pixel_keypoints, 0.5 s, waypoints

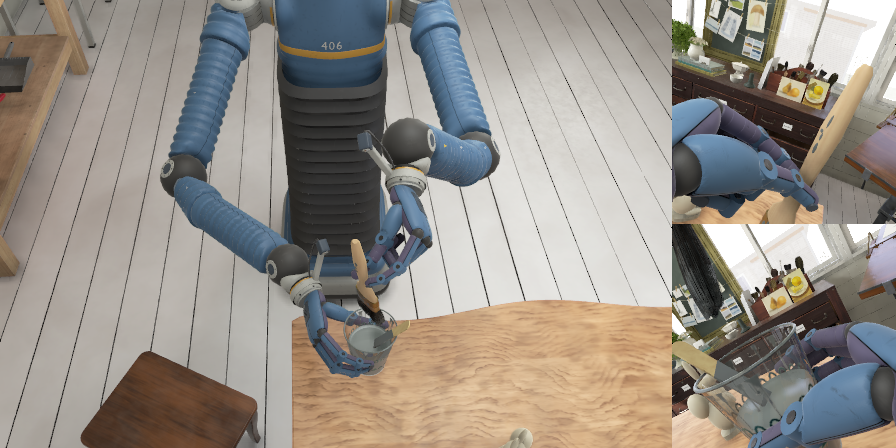R 69 218 1117, 92 39 -7, -33 63 -70, 82, tips 14 -7 144, 22 92 142, 6 89 142, -10 86 138. L 46 76 918, -62 79 -4, -65 -47 60, 2, tips 17 -29 145, 15 -55 142, 6 -37 68, -10 -35 58. Camera 2014, -1 -65 -76

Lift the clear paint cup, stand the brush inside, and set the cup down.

R477636500543648495529703505t501512503i500492500m500495499r500498500 L577530543519602548525613550t503462494i505535480m500500498r500500500
